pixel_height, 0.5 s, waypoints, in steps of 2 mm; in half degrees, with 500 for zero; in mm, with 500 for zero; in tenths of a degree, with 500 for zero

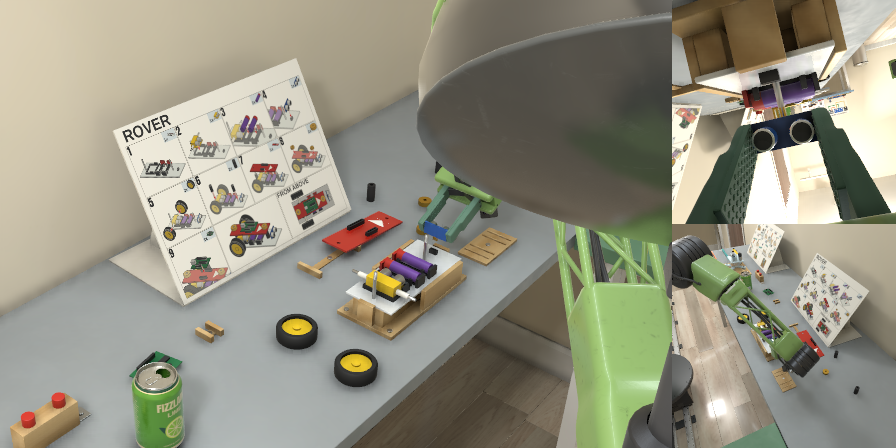R 206 906 1439, -56 42 -72, 79 0 -62, 44. Base. Camera 1794, 2 53 85, 100 -4 0

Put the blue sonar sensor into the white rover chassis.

R433238437500500500491 B500500500
